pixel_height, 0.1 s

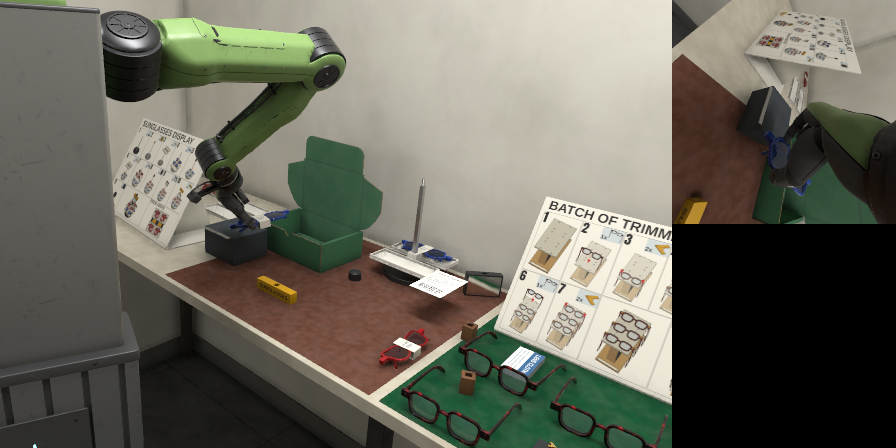R -182 446 1221, 53 82 22, -46 6 88, 31, tips 15 15 124, 15 77 125, 6 45 63, -11 43 55. Base. Camera 578, 2 34 94, 100 -7 0

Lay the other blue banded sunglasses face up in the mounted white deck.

R263212138512516504485t501514498i501486498m500500500r500500500 B500500500
